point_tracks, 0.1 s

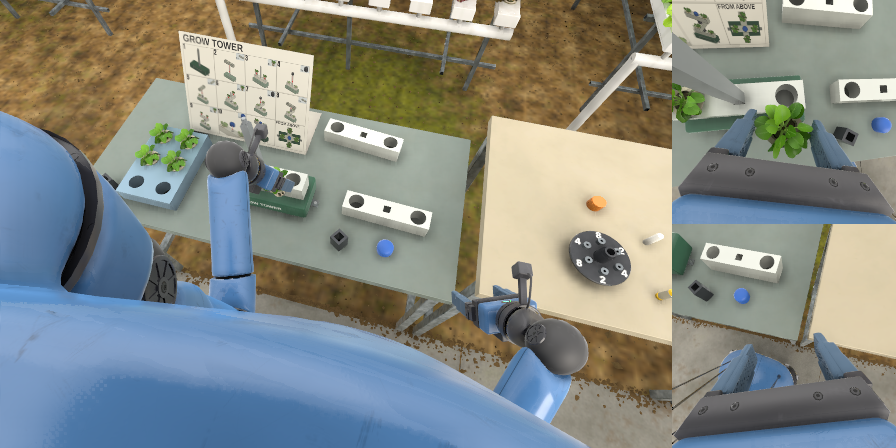R 297 151 690, -7 -10 99, 99 -12 6, 80. L -154 -114 838, 23 2 97, 87 44 -22, 74. Base. Camera 891, 0 -44 -90
0: (510.8, 317.1, 0.571)
1: (453.2, 298.2, 0.687)
2: (499.2, 291.8, 0.693)
10: (252.2, 170.0, 0.722)
11: (290.1, 186.1, 0.828)
12: (259.5, 171.0, 0.849)
base: (0.000, 0.000, 0.000)

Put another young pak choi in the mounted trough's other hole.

10: (254.8, 167.4, 0.725)
11: (292.0, 183.7, 0.832)
12: (262.1, 168.9, 0.852)
